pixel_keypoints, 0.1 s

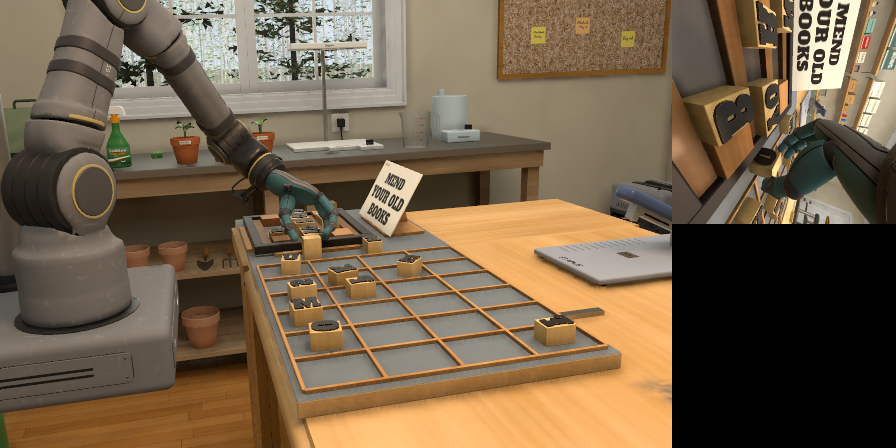R -42 16 979, 19 84 -51, 97 -9 21, 37, tips 12 15 105, 17 65 105, 4 64 105. Base. Camera 297, -4 -97 -23

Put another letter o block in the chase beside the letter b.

R461435503454528503492523504t500500500m500500500
